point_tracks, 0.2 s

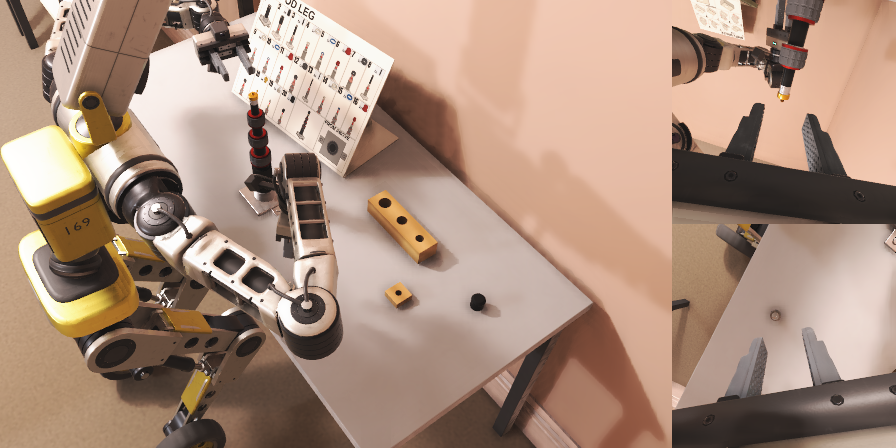R -86 36 1306, -12 60 79, 16 -78 61, 37. L -203 -313 1388, 41 72 -56, 91 -32 25, 40. Base. Camera 1186, 0 -62 -78
0: (295.1, 202.9, 1.211)
1: (287.3, 253.7, 1.289)
2: (293.1, 230.1, 1.324)
10: (217.6, 37.0, 1.456)
11: (249.8, 66.1, 1.396)
12: (221.9, 74.0, 1.381)
base: (0.000, 0.000, 0.000)

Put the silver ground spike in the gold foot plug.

0: (294.0, 226.7, 1.249)
1: (289.3, 276.4, 1.324)
2: (287.0, 252.8, 1.359)
10: (217.7, 37.0, 1.456)
11: (249.9, 66.2, 1.396)
12: (222.0, 74.0, 1.381)
